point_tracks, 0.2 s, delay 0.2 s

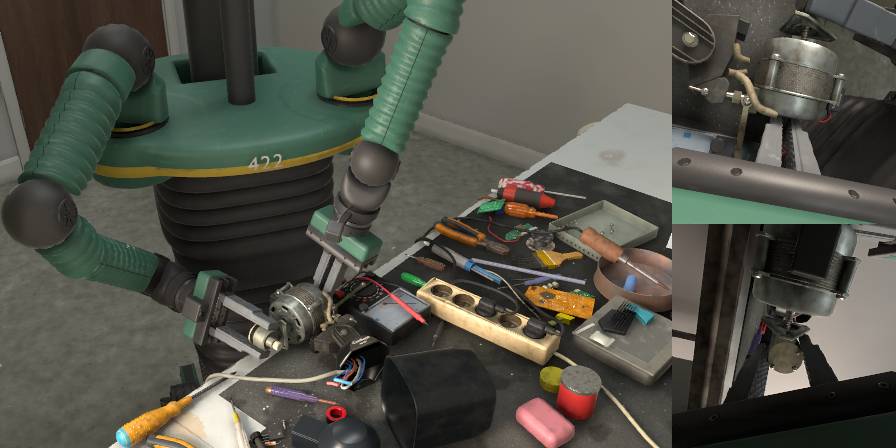R -111 175 1138, 78 33 -53, 28 -94 -18, 37. L -24 117 1225, -31 80 52, -75 -54 38, 8. Camera 796, -1 -85 -53
0: (208.7, 306.0, 1.202)
1: (257.6, 353.8, 1.143)
2: (267.6, 319.6, 1.133)
10: (343.4, 236.4, 1.162)
11: (314.3, 288.9, 1.230)
12: (326.7, 298.5, 1.219)

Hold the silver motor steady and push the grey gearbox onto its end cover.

0: (215.8, 301.5, 1.213)
1: (267.9, 337.3, 1.151)
2: (271.2, 325.4, 1.147)
10: (343.2, 236.5, 1.162)
11: (315.7, 290.3, 1.228)
12: (324.7, 297.3, 1.221)
